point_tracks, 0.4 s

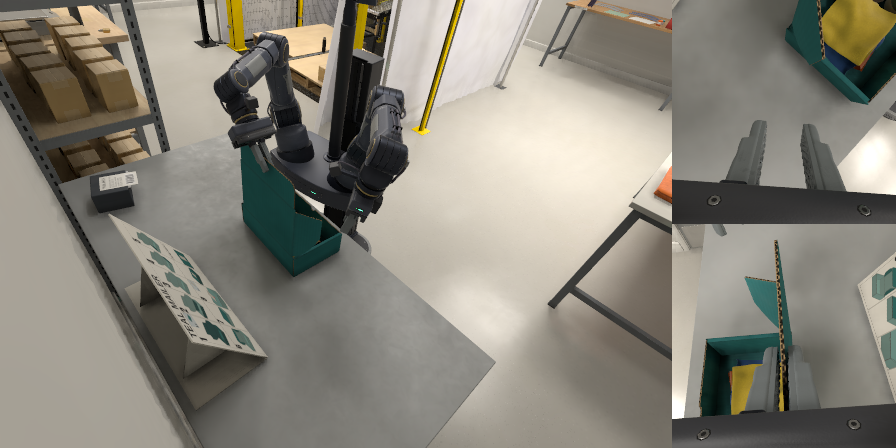R -182 -152 946, 40 91 10, -76 39 -52, 7. L 28 -1 893, -35 63 69, 22 -66 71, 28. Base. Camera 885, 10 -72 -69
0: (247.3, 123.1, 0.935)
1: (270.8, 164.0, 0.953)
2: (262.1, 167.1, 0.940)
10: (365.7, 189.2, 0.809)
11: (348.0, 216.4, 0.910)
12: (344.1, 229.0, 0.876)
base: (0.000, 0.000, 0.000)

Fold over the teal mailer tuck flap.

0: (250.2, 122.4, 0.939)
1: (271.7, 164.1, 0.956)
2: (262.6, 166.7, 0.940)
10: (365.6, 189.3, 0.809)
11: (347.9, 216.4, 0.910)
12: (344.0, 229.1, 0.876)
